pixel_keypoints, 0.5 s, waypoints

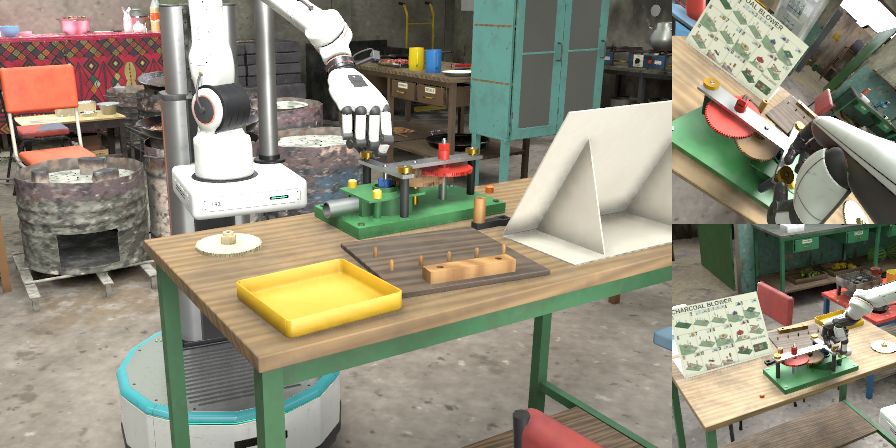R 69 -143 1632, 0 95 30, 49 26 -83, 18, tips 24 38 154, 24 94 156, 9 62 105, -14 57 94, -30 55 85. Base. Camera 440, -1 -96 -29

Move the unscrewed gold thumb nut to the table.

R529319499525399497532403500t500502500i500496500m501500500r500500499l500500500 B500500500
